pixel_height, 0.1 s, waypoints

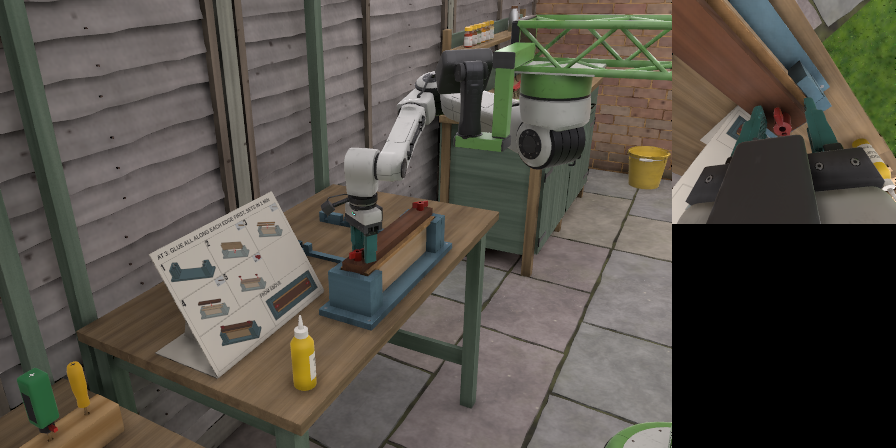R 41 641 1313, 0 100 1, 46 1 -89, 50. Base. Camera 800, -2 39 92, 100 4 0

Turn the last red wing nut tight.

R357252158500502500500 B500500500
